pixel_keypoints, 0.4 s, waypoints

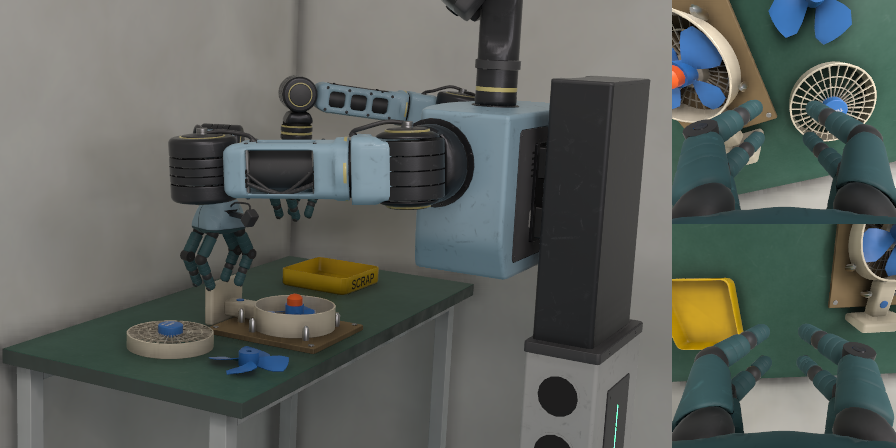R -79 -25 2113, -4 98 18, -51 13 -85, 26, tips 19 -21 131, 19 21 131, -19 21 131, -19 -21 131. L -194 89 1843, -4 98 18, -73 9 -67, 40, tips 18 28 131, 19 -28 131, -19 -28 131, -19 28 131. Base. Camera 532, 4 -98 -18

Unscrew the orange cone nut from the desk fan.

R459385500465477501450481499t500500500i500500500m500500500r500501500 L438468525418569540452574510t500501500i500500500m500500500r500500500 B500500500
